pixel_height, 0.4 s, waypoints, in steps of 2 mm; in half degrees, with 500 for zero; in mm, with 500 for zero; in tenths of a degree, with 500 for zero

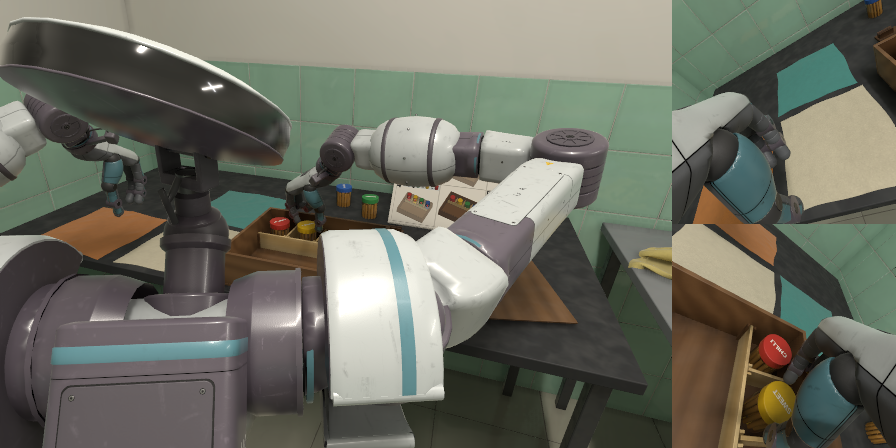R -65 466 987, 9 99 12, -79 0 62, 35, tips 21 20 153, 22 96 154, 9 54 92. L -474 376 878, 0 100 0, -11 0 -99, 48, tips 21 -24 153, 30 -92 154, 6 -92 154. Base. Camera 1334, 1 43 90, 100 -3 0

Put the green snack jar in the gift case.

R309207453500507500505t500496500i500504500m500500500 L126201479500500500501t500500500i500500500m500500500
